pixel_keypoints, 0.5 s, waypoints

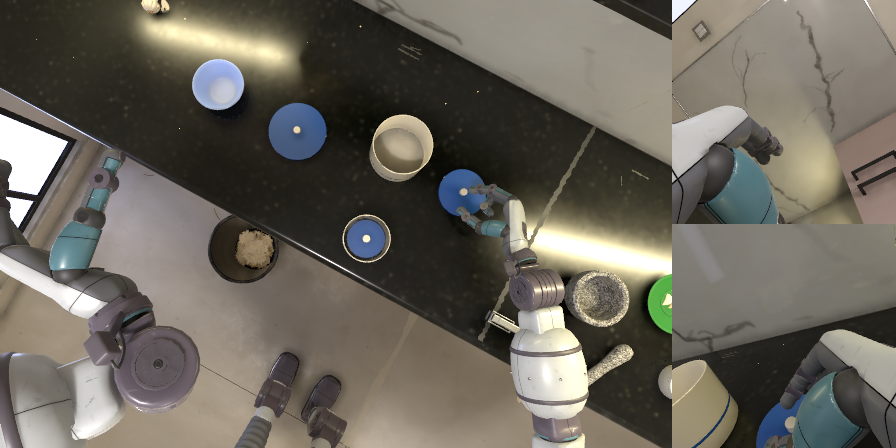R 320 -53 1094, -69 -38 62, 52 -85 5, 19, tips 22 30 153, 23 86 154, 8 54 93. L -313 -61 502, -4 -99 12, 99 -5 -10, 119, tips 21 13 152, 30 -130 154, 6 -130 154. Camera 1158, 0 -6 -100

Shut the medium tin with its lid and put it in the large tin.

R690489518640467515646451514t500500500i500500500m500500500 L211580500
